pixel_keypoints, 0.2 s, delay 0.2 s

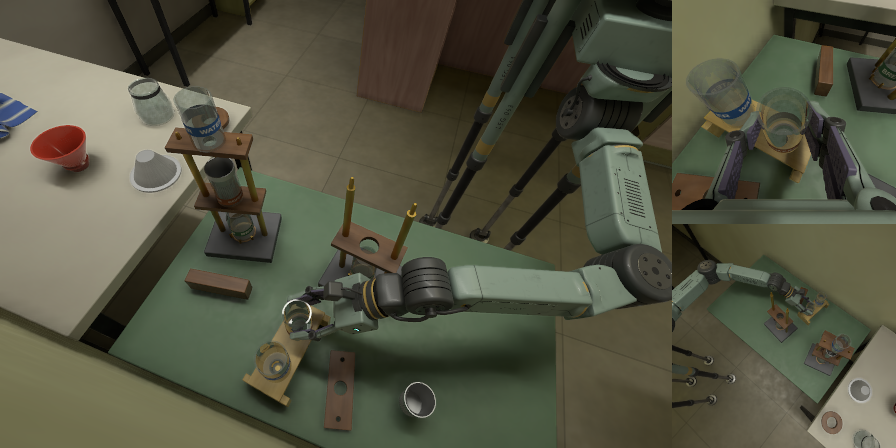R -65 173 606, -81 33 48, -1 -84 54, 52. Base. Camera 1476, 4 -54 -84

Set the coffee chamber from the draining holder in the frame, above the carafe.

R520603431462652439463600435 B500500500
